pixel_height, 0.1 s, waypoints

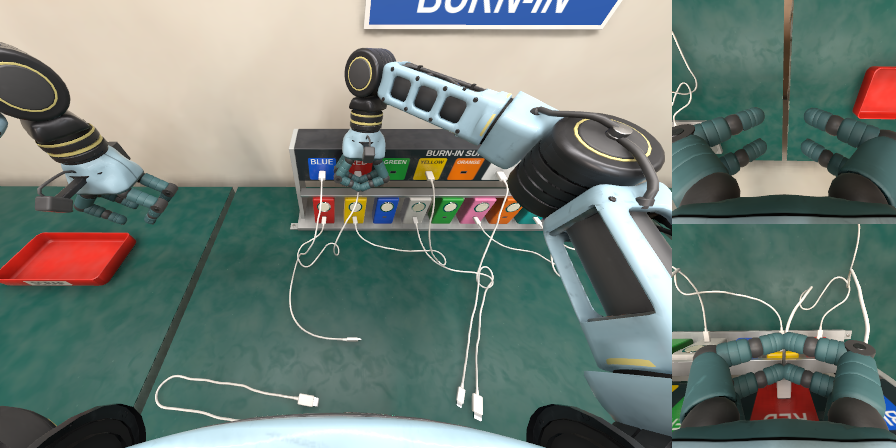R 52 340 384, -3 98 -21, -100 -3 0, 0, tips 19 -5 107, 19 5 108, -19 5 109, -19 -6 109. L -345 307 272, 0 100 0, -100 0 -1, 34, tips 19 25 110, 19 -25 109, -19 -25 109, -19 25 110. Base. Head 0 50. Camera 518, 0 77 64, 100 0 0

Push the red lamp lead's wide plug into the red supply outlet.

R358189179500500500526t500484501i500520501m500520500r500480500 L147216211500501500501t500500500i500500500m500500500r500500500 B500500500 E500500
